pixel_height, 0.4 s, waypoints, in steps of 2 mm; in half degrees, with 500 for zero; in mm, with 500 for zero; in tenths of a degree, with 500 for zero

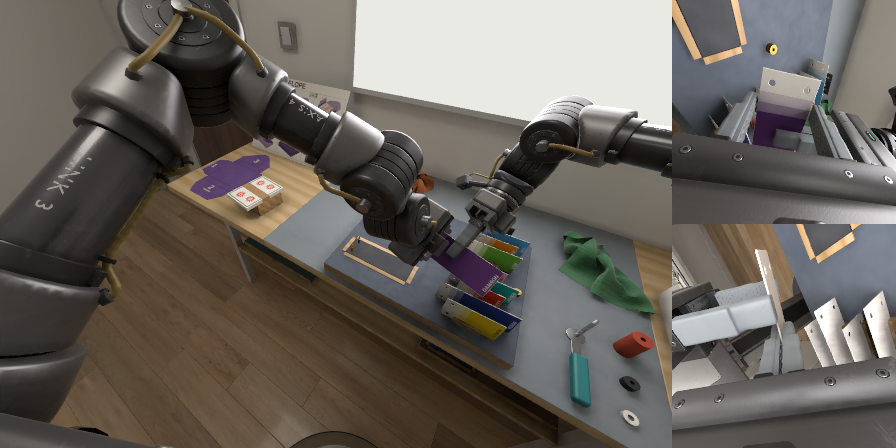R 236 392 329, -58 69 -43, 56 72 41, 1. L 202 391 354, 56 72 41, 58 -69 43, 61. Base. Camera 1351, 0 69 72, 100 0 0

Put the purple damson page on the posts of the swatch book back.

R454251480500500500517 L433242480500500499492 B500500500
